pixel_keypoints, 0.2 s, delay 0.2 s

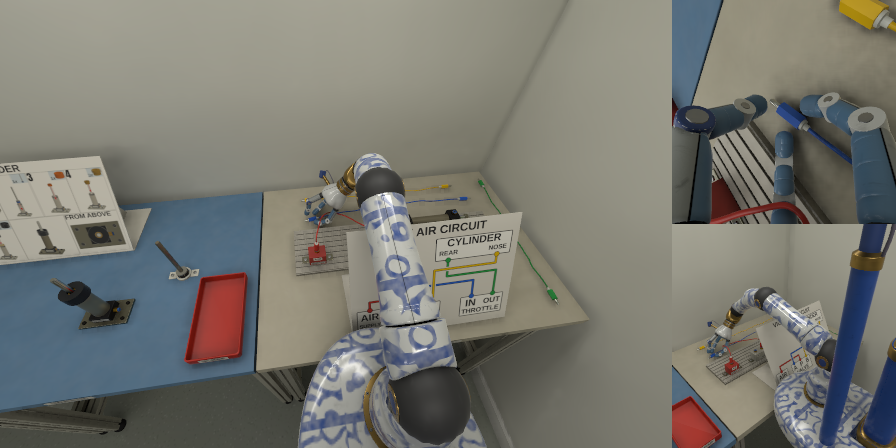R -79 -32 953, -67 55 49, 72 35 60, 34, tips 0 -25 146, 21 12 147, -22 13 147. Base. Head -8 50. Camera 735, 0 -64 -77

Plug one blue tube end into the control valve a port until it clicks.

R500456503472483506482490499t500505500i496497500m505497500 E500500
